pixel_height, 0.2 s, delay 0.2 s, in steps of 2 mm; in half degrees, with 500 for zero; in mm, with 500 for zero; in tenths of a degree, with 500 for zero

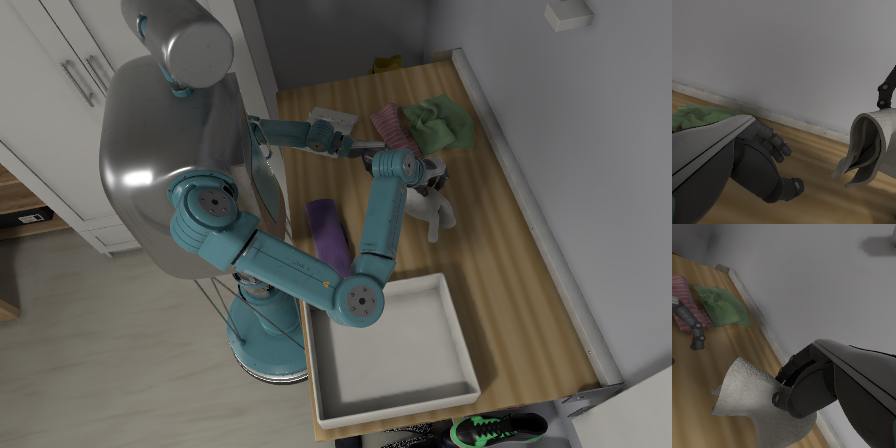R 127 902 664, 4 100 3, 83 -5 56, 7, tips 12 38 123, 22 59 124, 5 61 125. L 45 1009 800, 49 53 -69, -82 2 -57, 36, tips 15 -21 124, 21 -72 126, 4 -72 125. Base. Camera 1915, -9 84 54, 99 11 0

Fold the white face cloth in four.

R426189507500500500493t505514495i499491497m500493497 L389175463504481494497t500499500i500501500m500500500 B500500500
